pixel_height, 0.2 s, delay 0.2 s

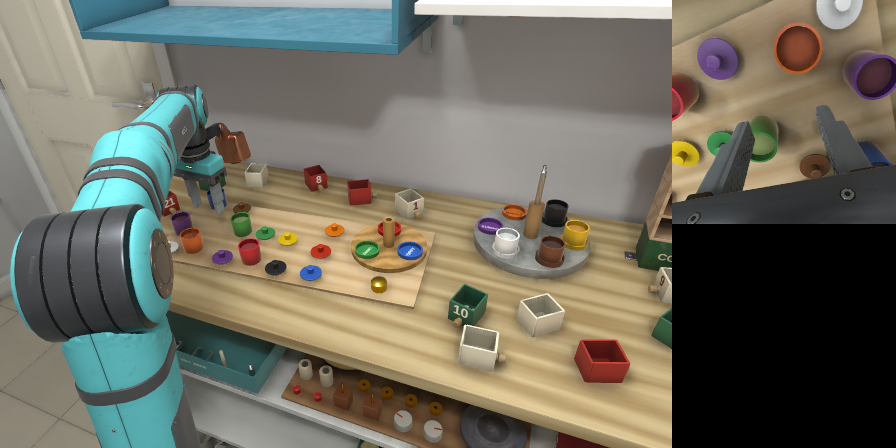R -319 538 886, 1 100 0, -89 1 46, 55. Camera 641, -3 57 82, 100 6 0

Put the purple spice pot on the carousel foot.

R175202088500500501500
